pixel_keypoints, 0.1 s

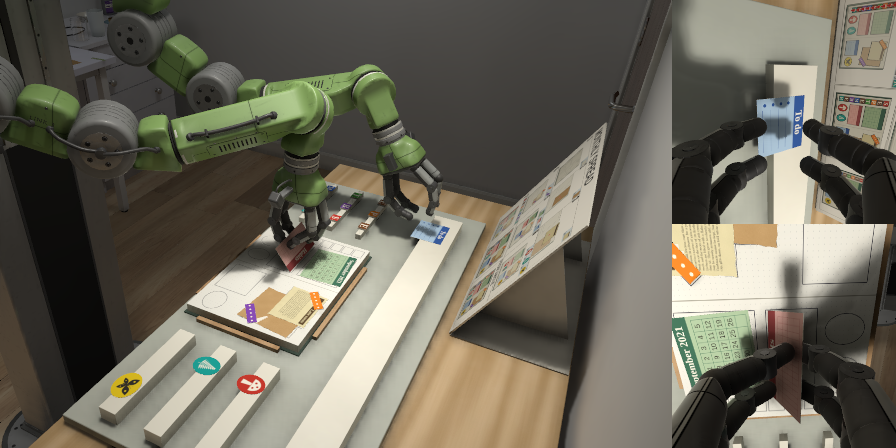R -72 28 1049, -8 83 55, -90 -30 32, 0, tips 20 2 142, 18 11 149, -18 16 147, -18 -15 146. L 170 -33 1138, 42 86 28, 80 -20 -57, 29, tips 19 23 146, 18 -23 147, -18 -22 146, -18 23 147. Base. Camera 657, 5 -85 -53

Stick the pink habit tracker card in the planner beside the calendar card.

R464439503465527503457522503t499503498i500492495m500500500r500499499 L560394500596470499572478501t500500500i500500500m500500500r500500500 B500500500
